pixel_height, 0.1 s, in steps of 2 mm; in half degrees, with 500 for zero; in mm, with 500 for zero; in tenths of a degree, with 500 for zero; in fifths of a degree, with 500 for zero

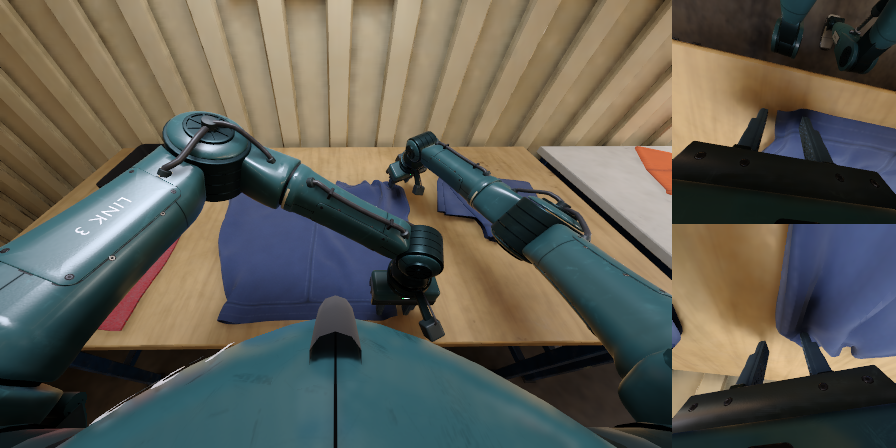R 211 465 611, 0 87 49, -93 18 -32, 45. L 120 473 185, 0 100 0, -100 0 1, 45. Base. Head 0 48. Camera 1288, 0 74 67, 100 0 0

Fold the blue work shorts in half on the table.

R398181411500500500500 L391308406500500500499
